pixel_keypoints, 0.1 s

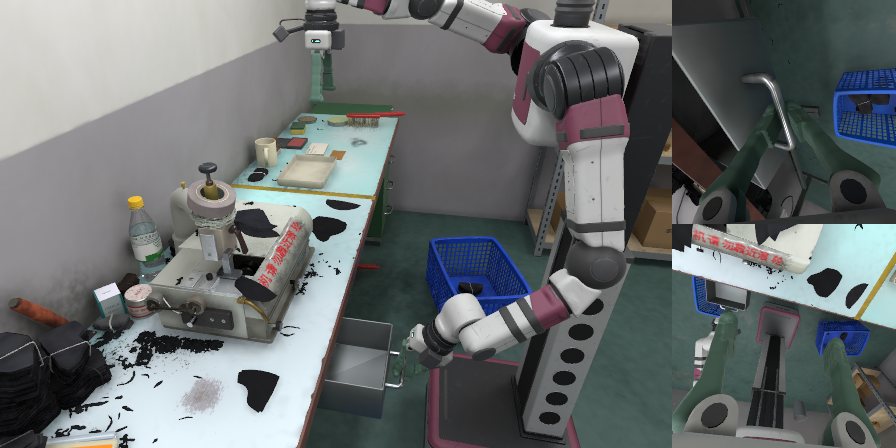R -28 -283 930, 1 86 50, 21 -49 84, 100. L 141 317 942, -49 69 53, 85 52 10, 2. Camera 1412, -1 -86 -50

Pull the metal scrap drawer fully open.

R484209499479311500492291500 L607675497576724497570718498
